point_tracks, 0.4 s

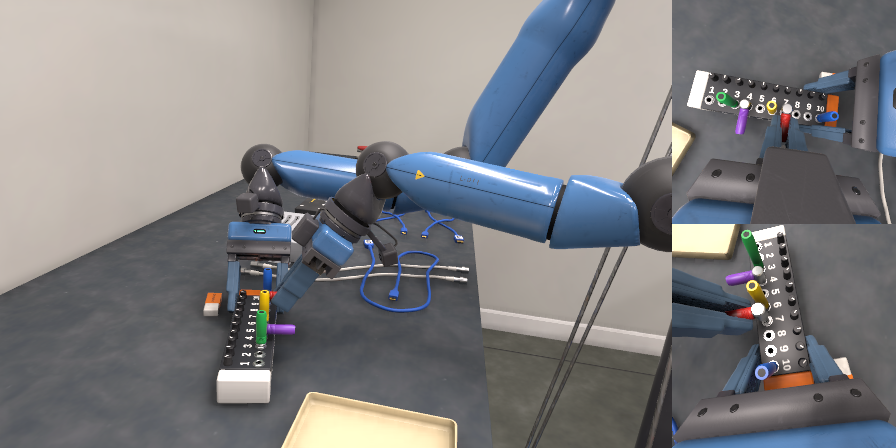R -119 121 749, -1 96 -29, -100 -4 -9, 60. L -72 101 700, -61 77 19, -7 -29 95, 12. Camera 375, 6 -95 -30
0: (259.9, 227.0, 0.784)
1: (282.3, 304.6, 0.753)
2: (228.5, 303.3, 0.746)
10: (335.7, 229.6, 0.677)
11: (283.9, 290.8, 0.715)
12: (283.3, 300.6, 0.685)

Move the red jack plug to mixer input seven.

0: (260.0, 235.3, 0.785)
1: (279.0, 312.9, 0.753)
2: (232.9, 312.1, 0.746)
10: (333.4, 234.8, 0.679)
11: (282.1, 297.7, 0.711)
12: (281.7, 304.0, 0.692)
